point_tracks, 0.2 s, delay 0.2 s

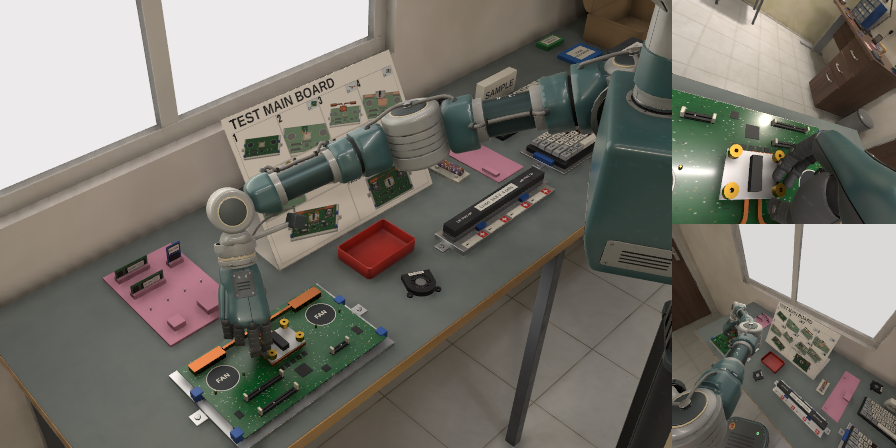R -129 188 1286, -2 73 69, 24 67 -70, 17, tips 15 31 125, 23 62 125, 6 62 125, -10 40 66, -22 40 59. Base. Camera 1802, 0 -78 -63
0: (252.6, 288.6, 1.204)
1: (254.2, 329.3, 1.299)
2: (258.1, 346.5, 1.273)
3: (0.015, 0.031, 0.125)
4: (0.023, 0.062, 0.125)
5: (0.006, 0.062, 0.125)
6: (-0.010, 0.040, 0.066)
7: (-0.022, 0.040, 0.059)
base: (0.000, 0.000, 0.000)

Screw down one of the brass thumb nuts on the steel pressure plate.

0: (253.2, 290.2, 1.204)
1: (252.0, 330.8, 1.298)
2: (259.7, 347.4, 1.274)
3: (0.015, 0.030, 0.124)
4: (0.024, 0.063, 0.125)
7: (-0.022, 0.039, 0.060)
